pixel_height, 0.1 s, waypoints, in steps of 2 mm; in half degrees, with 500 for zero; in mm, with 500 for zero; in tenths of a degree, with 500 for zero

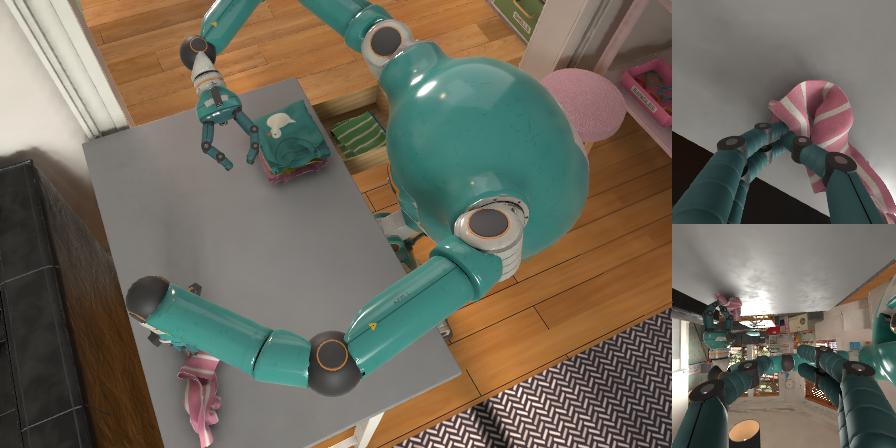R -178 843 627, 38 35 -86, 92 0 40, 28, tips 0 -23 146, 12 22 146, -12 22 147. L -277 1008 307, -1 100 1, 83 2 -55, 0, tips 0 5 145, 12 -3 146, -12 -3 147. Base. Camera 1740, 2 87 50, 100 -2 0

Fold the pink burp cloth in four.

R237158449500500500499t500500500i500500500m500500500 L179335383500500500501t500477486i500518490m500520488 B500500500
